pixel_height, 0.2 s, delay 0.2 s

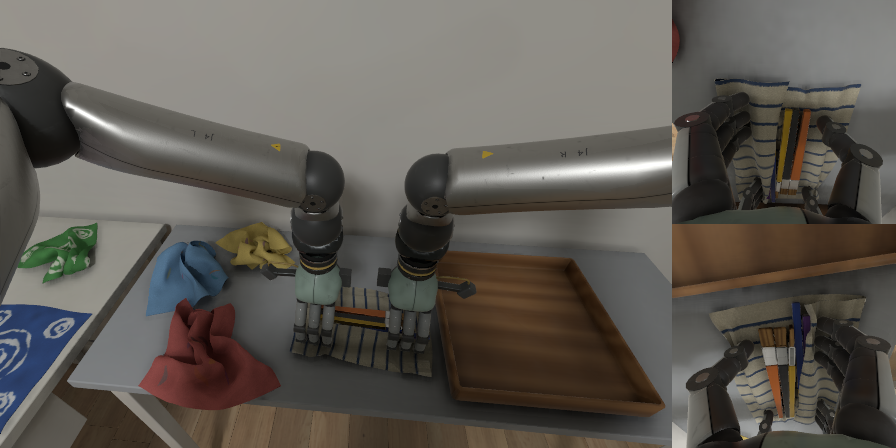R 125 533 339, 0 100 -3, -15 -3 -99, 71, tips 0 -45 145, 23 44 147, 0 43 146, -23 44 146. L -29 534 354, -1 100 -2, 16 2 99, 78, tips 0 48 145, 23 -47 146, 0 -47 147, -23 -47 146. Base. Camera 552, 0 65 76, 100 0 0

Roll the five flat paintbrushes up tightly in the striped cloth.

R403313014499496500503t500498501i500500501m500500500r500500500 L321308015499496501501t500501499i500500500r500499500 B500500500
